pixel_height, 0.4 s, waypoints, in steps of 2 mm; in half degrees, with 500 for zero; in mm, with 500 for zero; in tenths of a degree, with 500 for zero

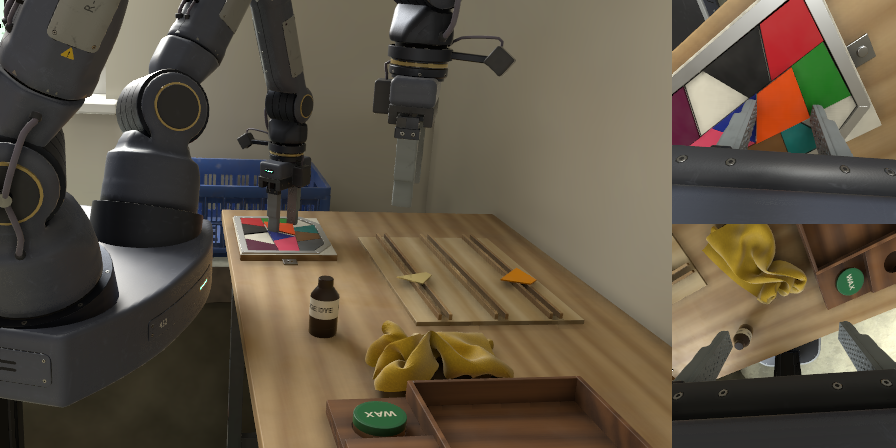R 94 198 862, 0 100 0, -17 0 -99, 110. L -72 417 1423, 0 100 0, 48 0 88, 55. Base. Camera 1244, 2 28 96, 100 -7 0

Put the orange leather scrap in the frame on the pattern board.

R407182523500500500500 L282221413500500500515 B500500500
